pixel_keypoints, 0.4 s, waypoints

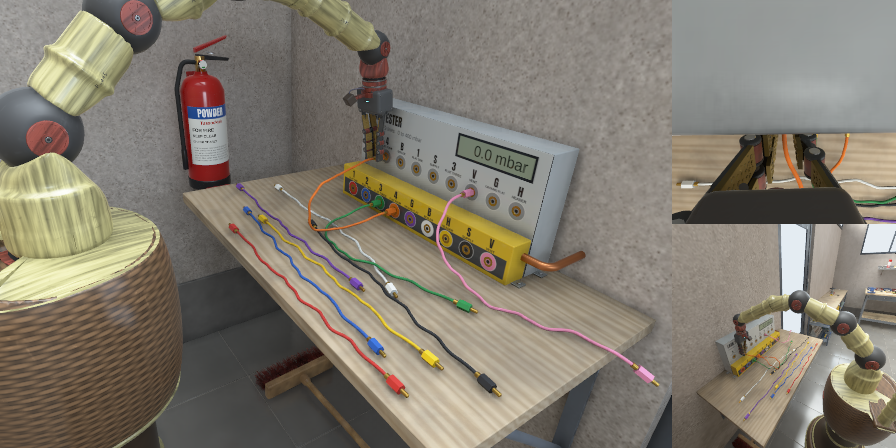R 110 -196 1274, 6 87 50, 59 37 -72, 16. Base. Camera 527, 4 -90 -43

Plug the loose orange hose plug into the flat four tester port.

R539330503538391499543394508 B500500500
